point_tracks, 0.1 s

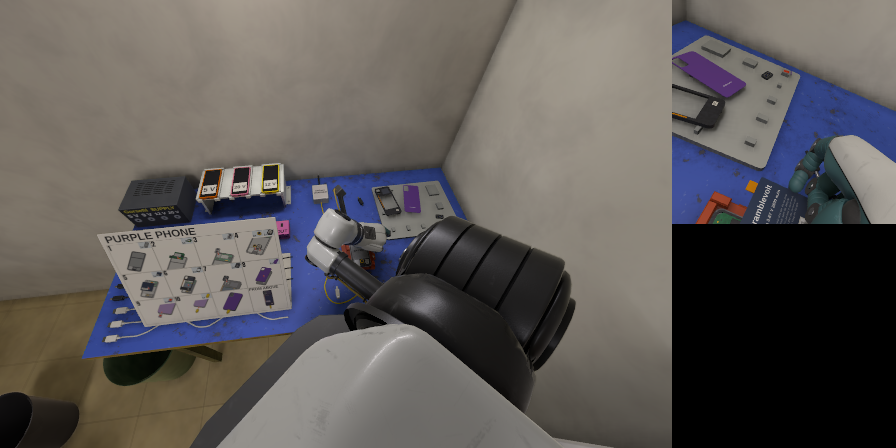R 96 46 779, -2 30 95, 100 -6 5, 28, tips 16 18 107, 16 76 108, 7 45 62, -10 43 56, -22 42 51. Base. Head -47 55. Camera 735, 0 -57 -82
0: (373.0, 226.6, 0.664)
1: (358.7, 238.6, 0.778)
2: (374.3, 237.6, 0.780)
3: (0.016, 0.018, 0.107)
4: (0.016, 0.076, 0.108)
5: (0.007, 0.045, 0.062)
6: (-0.010, 0.043, 0.056)
7: (-0.022, 0.042, 0.051)
base: (0.000, 0.000, 0.000)
head: (-0.817, 0.961)

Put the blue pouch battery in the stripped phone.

0: (365.3, 235.6, 0.665)
1: (354.1, 246.3, 0.779)
2: (364.8, 245.3, 0.781)
3: (0.016, 0.023, 0.106)
4: (0.017, 0.071, 0.106)
6: (-0.010, 0.044, 0.055)
7: (-0.022, 0.042, 0.050)
